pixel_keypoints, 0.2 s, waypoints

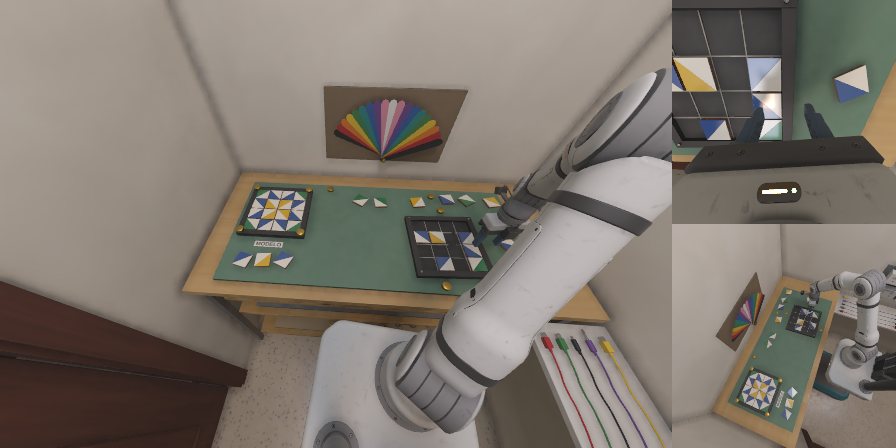R 484 58 720, 0 62 78, 100 -5 4, 58. Base. Camera 672, 0 -62 -78

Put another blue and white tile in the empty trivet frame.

R685486508651524502672518511 B500500500
